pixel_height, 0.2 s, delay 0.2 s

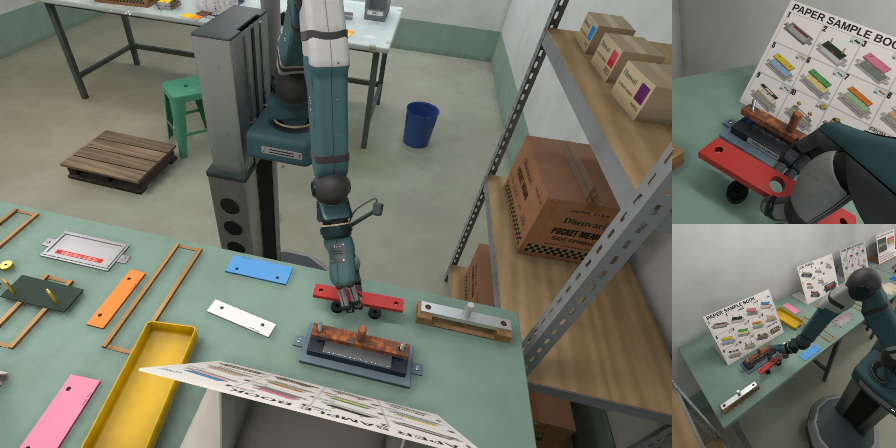R 90 680 503, 35 94 -6, -17 0 -99, 25, tips 16 28 124, 23 67 125, 6 68 125. Base. Camera 740, 5 68 73, 100 -7 0

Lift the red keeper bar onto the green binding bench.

R354305022500500500485t501512497i500493499m500494498 B500500500
